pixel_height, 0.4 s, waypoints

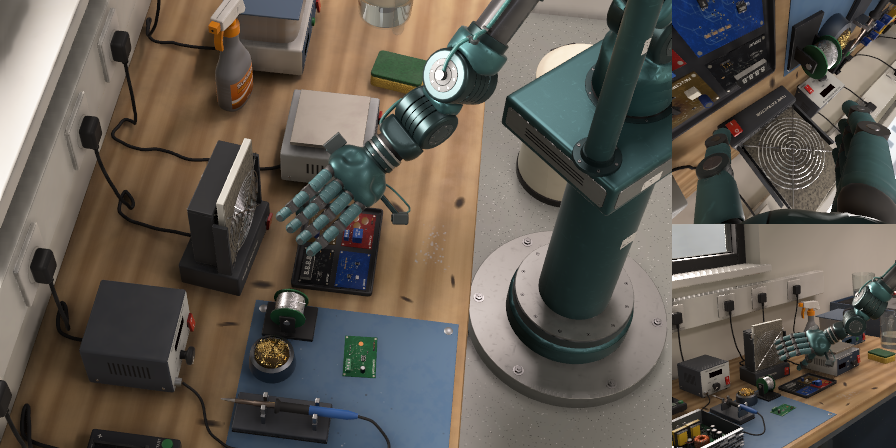R -33 1394 1038, -76 50 -42, -2 -66 -75, 126, tips 0 -76 144, 35 74 147, 12 74 147, -12 74 147, -35 74 147. Camera 1493, 1 80 59, 100 -1 0

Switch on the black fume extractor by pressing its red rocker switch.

R321199129500501500500t500501500i500500500m500500500r500500500l500500500
